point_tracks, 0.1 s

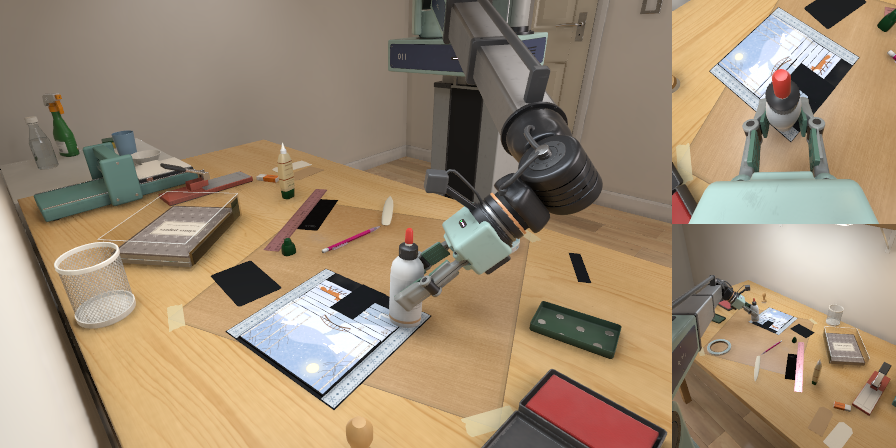R 93 84 556, -73 62 30, 0 -44 90, 34. Camera 382, -5 -90 -44
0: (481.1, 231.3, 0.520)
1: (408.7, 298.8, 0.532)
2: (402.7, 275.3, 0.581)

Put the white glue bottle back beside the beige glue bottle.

0: (481.5, 228.4, 0.518)
1: (408.6, 295.7, 0.532)
2: (402.9, 273.3, 0.578)
